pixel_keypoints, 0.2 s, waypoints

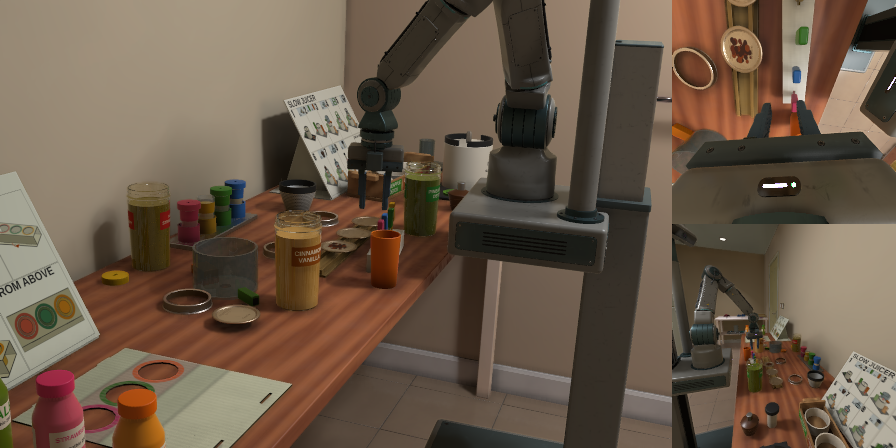R 78 -44 1694, -3 96 28, 99 7 -11, 36. Base. Camera 569, 3 -96 -28

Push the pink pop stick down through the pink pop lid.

R546389493530473494557477492 B500500500
